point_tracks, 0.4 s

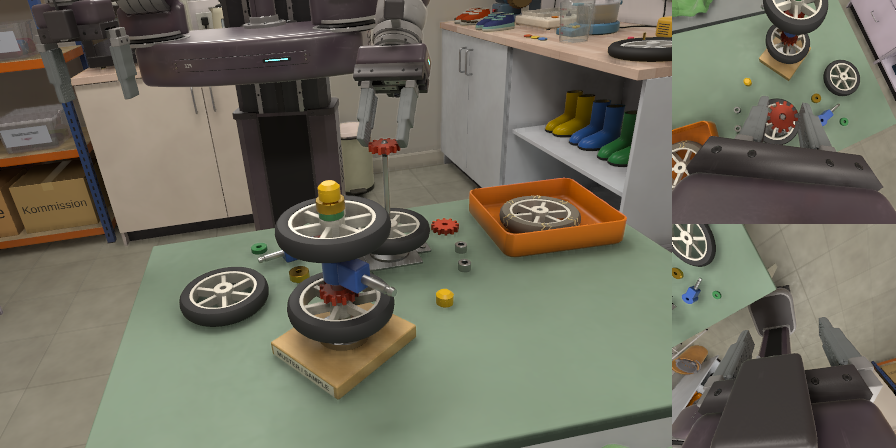R -354 -197 756, 9 89 45, -99 2 16, 94. L 63 -119 683, -16 97 -19, -93 -8 35, 43. Camera 394, -9 -89 -45
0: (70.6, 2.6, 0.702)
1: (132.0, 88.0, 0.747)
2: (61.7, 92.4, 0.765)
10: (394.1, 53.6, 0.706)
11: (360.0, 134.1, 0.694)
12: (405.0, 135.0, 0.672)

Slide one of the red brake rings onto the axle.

0: (70.7, 2.8, 0.701)
1: (132.1, 88.2, 0.746)
2: (61.8, 92.6, 0.764)
10: (394.5, 65.0, 0.714)
11: (371.8, 145.0, 0.695)
12: (393.9, 145.5, 0.684)
